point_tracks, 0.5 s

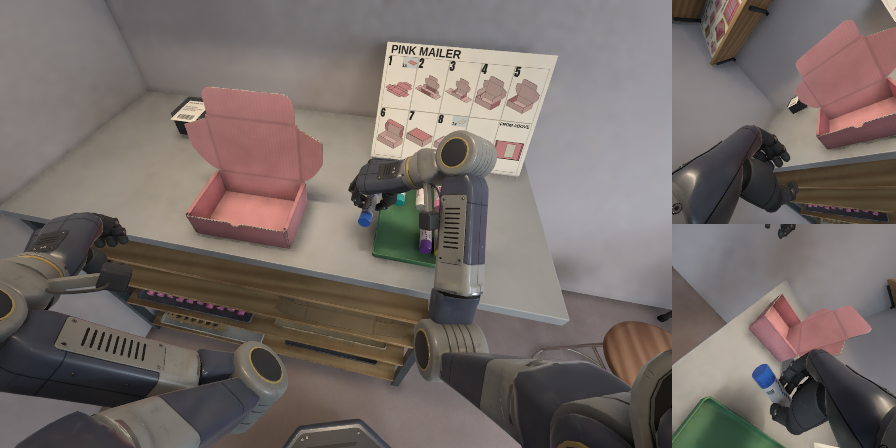R 72 -44 644, -5 36 93, -96 -26 5, 20, tips 16 28 124, 21 63 125, 4 63 126, -12 57 122, -28 59 109. L -344 46 475, -10 32 94, 24 93 -29, 29, tips 15 -25 124, 21 -69 125, 4 -68 125, -12 -69 122, -27 -71 109. Base. Head -6 50. Camera 1416, 0 -64 -77
0: (378.8, 174.3, 0.532)
1: (377.8, 205.1, 0.643)
2: (359.5, 200.3, 0.645)
3: (0.016, 0.028, 0.124)
4: (0.021, 0.063, 0.125)
5: (0.004, 0.063, 0.126)
6: (-0.012, 0.057, 0.122)
7: (-0.028, 0.059, 0.109)
10: (58.9, 229.4, 0.362)
11: (117.7, 266.9, 0.468)
12: (116.6, 237.4, 0.482)
13: (0.015, -0.025, 0.124)
14: (0.021, -0.069, 0.125)
15: (0.004, -0.068, 0.125)
16: (-0.012, -0.069, 0.122)
17: (-0.027, -0.071, 0.109)
base: (0.000, 0.000, 0.000)
head: (-0.097, 0.871)

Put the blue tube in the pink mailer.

0: (314.4, 153.3, 0.504)
1: (315.1, 187.8, 0.616)
2: (303.2, 183.6, 0.615)
3: (0.017, 0.044, 0.119)
4: (0.020, 0.053, 0.122)
5: (0.004, 0.056, 0.123)
6: (-0.012, 0.055, 0.121)
10: (58.8, 229.3, 0.362)
11: (117.7, 266.8, 0.468)
12: (116.6, 237.4, 0.482)
13: (0.015, -0.024, 0.124)
head: (-0.096, 0.870)
